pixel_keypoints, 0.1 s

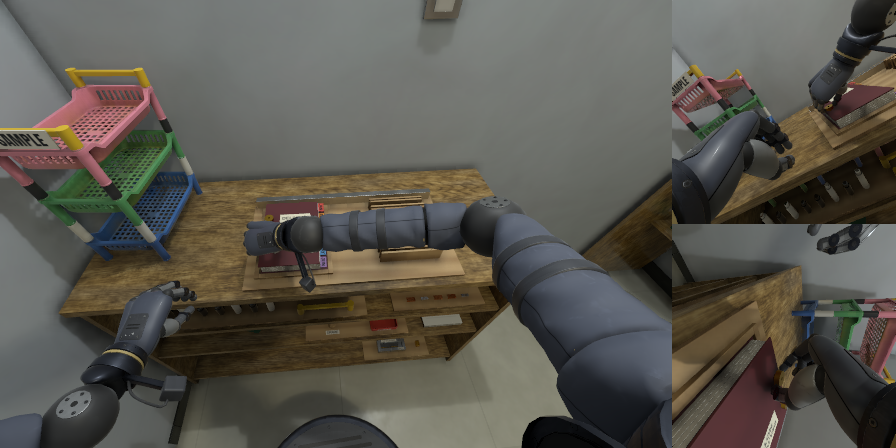R -180 46 699, -16 -3 99, -97 17 -15, 13, tips 15 25 124, 15 63 125, 7 43 74, -10 41 66, -21 39 59. L -292 159 542, 7 12 99, 7 99 -13, 8, tips 15 -35 124, 21 -58 126, 4 -58 125, -12 -59 122, -28 -61 109. Base. Head -8 48. Camera 613, 0 -66 -75

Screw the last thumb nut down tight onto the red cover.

R424533500433524499426526502t501516496i503486495m500500499r500500498l500500498 L306637500t500500500i500501499m500500500r500499500l500500500 B500500500 E500499
